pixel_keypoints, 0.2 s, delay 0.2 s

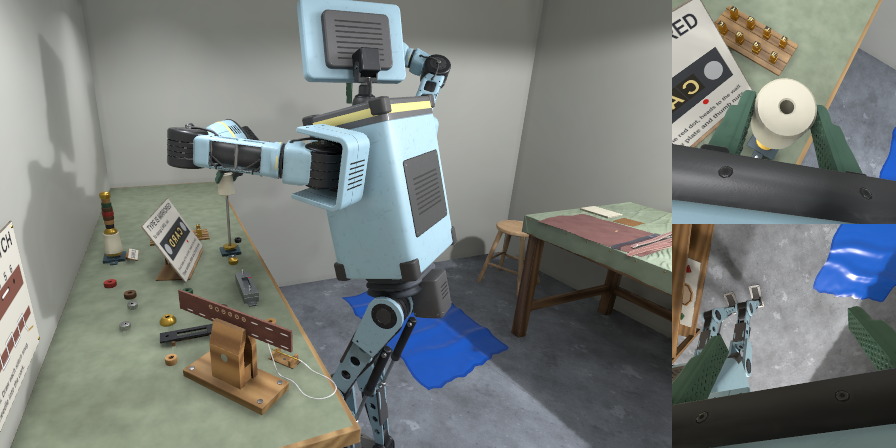R 83 -489 1668, -3 94 33, 54 -26 80, 110. L -385 -159 1481, -50 49 72, 74 -19 64, 50. Base. Camera 625, 2 -94 -33

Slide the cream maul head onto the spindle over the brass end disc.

R521266500 L402409504398438501383441507 B500500500
